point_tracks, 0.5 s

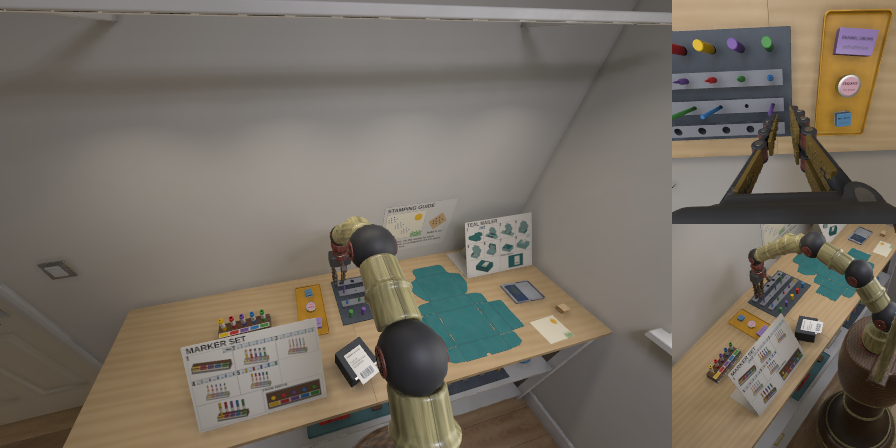R 14 265 1136, -1 79 61, -97 14 -20, 19. Base. Camera 1016, 0 -80 -60
0: (338.6, 261.6, 1.063)
1: (342.1, 278.8, 1.139)
2: (334.0, 280.3, 1.132)
base: (0.000, 0.000, 0.000)

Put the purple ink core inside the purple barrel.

0: (343.8, 260.7, 1.070)
1: (347.2, 277.7, 1.147)
2: (339.2, 279.2, 1.140)
